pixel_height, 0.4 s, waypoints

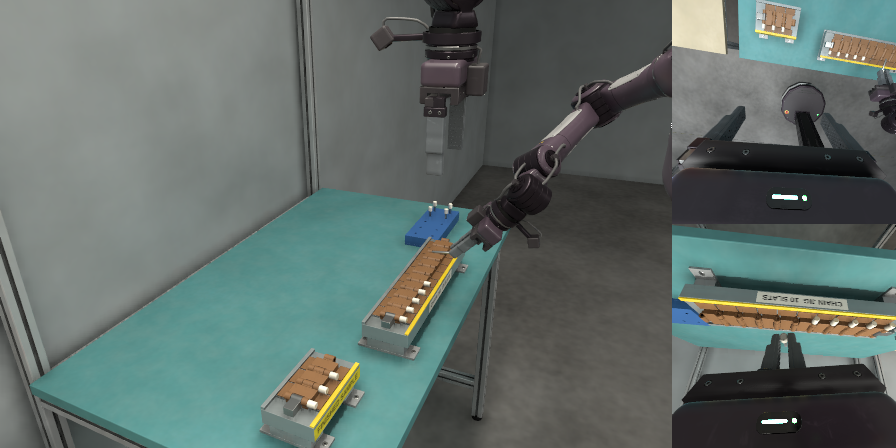R 253 547 1066, -60 74 31, -33 12 -93, 10. L 139 203 680, 0 100 0, 40 0 92, 110. Base. Camera 684, -1 41 91, 100 3 0

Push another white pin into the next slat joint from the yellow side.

R457272093489514511490 L444151481 B500500500
